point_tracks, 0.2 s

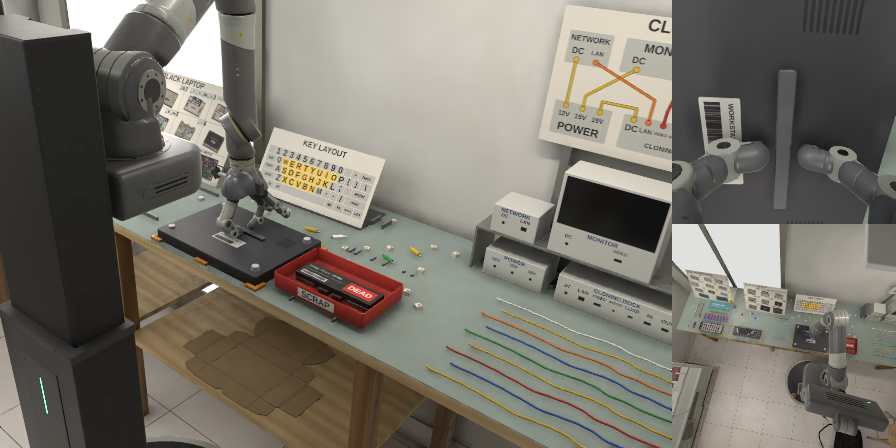R -232 17 1581, -3 88 47, 61 -36 71, 24, tips 0 -25 158, 30 123 159, 0 22 160, -30 124 158. Base. Camera 768, 6 -89 -45
0: (242.5, 187.2, 1.524)
1: (238.2, 232.9, 1.565)
2: (250.5, 226.6, 1.596)
3: (0.000, -0.025, 0.158)
4: (0.030, 0.123, 0.159)
5: (0.000, 0.022, 0.160)
6: (-0.030, 0.124, 0.158)
base: (0.000, 0.000, 0.000)

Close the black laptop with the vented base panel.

0: (242.5, 186.8, 1.524)
1: (237.5, 233.0, 1.563)
2: (251.1, 226.0, 1.598)
3: (0.000, -0.029, 0.158)
4: (0.030, 0.125, 0.157)
5: (0.000, 0.026, 0.160)
6: (-0.030, 0.125, 0.157)
